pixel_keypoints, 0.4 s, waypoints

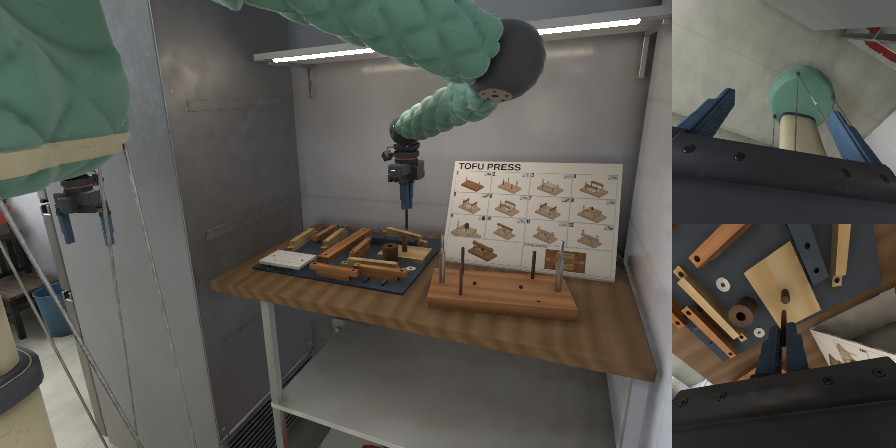R 200 -54 1205, 6 96 29, 70 -25 67, 7. L -604 38 1042, 5 96 28, 96 3 -27, 110. Base. Camera 1265, -5 -96 -28

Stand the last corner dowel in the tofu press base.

R610408386606480391611476387 L243450500 B500500500
